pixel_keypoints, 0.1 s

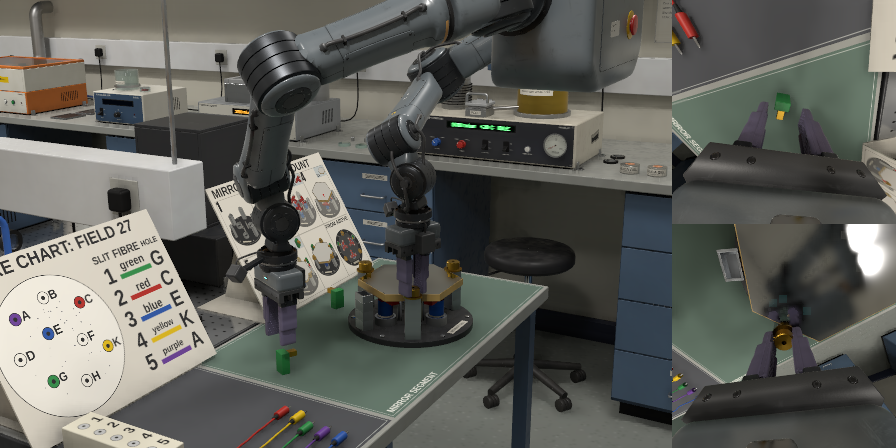R 143 118 1692, 2 96 28, 82 -17 54, 25. L -98 191 1592, 2 96 28, -52 -23 83, 44. Base. Camera 695, -2 -96 -27

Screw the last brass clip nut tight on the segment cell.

R575501499570594506580593493 L441564500 B500500500
